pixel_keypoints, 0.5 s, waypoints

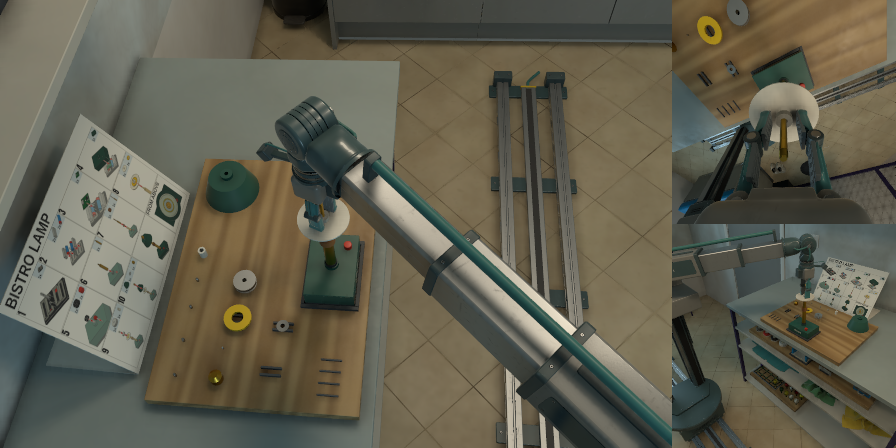R -23 -18 1156, 8 52 85, 47 -77 43, 32. Base. Camera 1218, -8 -53 -85

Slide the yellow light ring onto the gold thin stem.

R465383436 B500500500
